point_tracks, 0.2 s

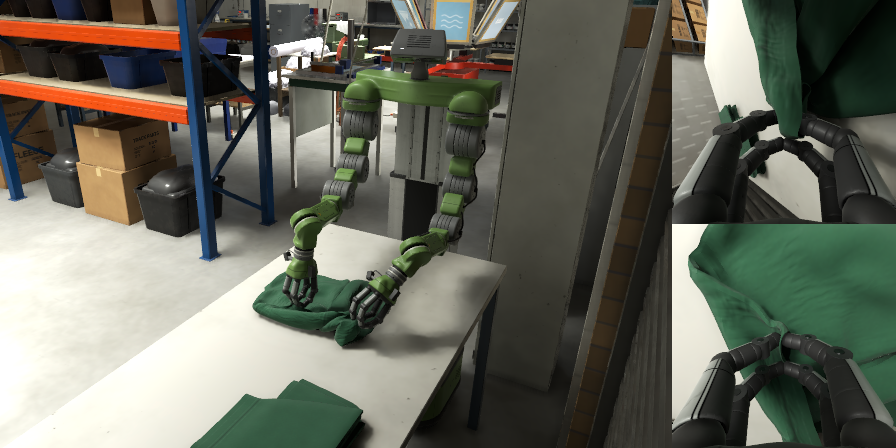R -111 237 1660, -10 94 32, 74 -14 65, 0, tips 19 -9 144, 18 5 143, -18 4 142, -18 -5 142. L 64 273 1528, -64 76 -9, 56 55 62, 0, tips 18 10 144, 18 -6 142, -18 -5 142, -18 5 142. Base. Camera 1702, 1 -91 -41
0: (301.7, 264.9, 1.621)
1: (296.0, 301.9, 1.653)
2: (301.2, 300.4, 1.666)
3: (0.019, -0.009, 0.144)
4: (0.018, 0.005, 0.143)
5: (-0.018, 0.004, 0.142)
6: (-0.018, -0.005, 0.142)
10: (385.1, 287.3, 1.539)
11: (359.9, 322.0, 1.534)
12: (356.0, 318.8, 1.521)
13: (0.018, 0.010, 0.144)
14: (0.018, -0.006, 0.142)
15: (-0.018, -0.005, 0.142)
16: (-0.018, 0.005, 0.142)
base: (0.000, 0.000, 0.000)

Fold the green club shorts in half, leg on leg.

0: (302.0, 260.1, 1.617)
1: (295.0, 297.6, 1.646)
2: (300.0, 296.2, 1.659)
3: (0.019, 0.015, 0.130)
4: (0.018, -0.026, 0.122)
5: (-0.018, -0.026, 0.122)
6: (-0.018, 0.025, 0.122)
10: (385.2, 283.2, 1.532)
11: (361.5, 319.2, 1.526)
12: (357.7, 316.4, 1.513)
13: (0.018, -0.014, 0.130)
14: (0.018, 0.024, 0.123)
15: (-0.018, 0.024, 0.123)
16: (-0.018, -0.024, 0.123)
